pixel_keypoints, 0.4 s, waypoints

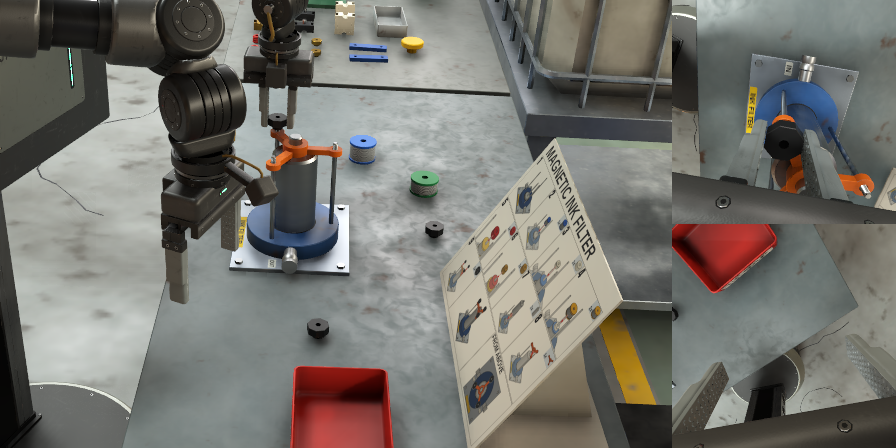R -152 48 1164, -5 85 53, -39 47 -79, 110. L -99 -177 1687, -5 85 53, 100 8 -4, 32. Base. Camera 947, 5 -85 -53

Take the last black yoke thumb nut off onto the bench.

R368427500 L443243499446340504438345495 B500500499
